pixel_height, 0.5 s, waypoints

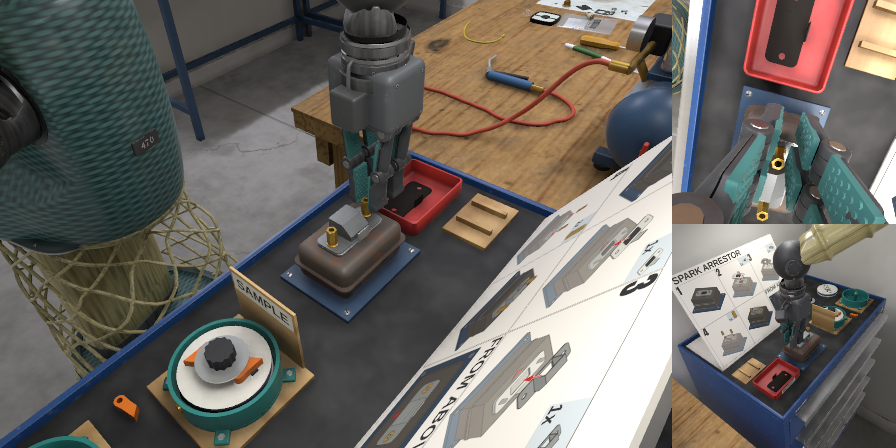R 27 345 448, 1 100 0, 73 0 -68, 14. Camera 438, -4 67 74, 100 5 0

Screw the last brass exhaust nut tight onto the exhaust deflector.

R375182093500490500486
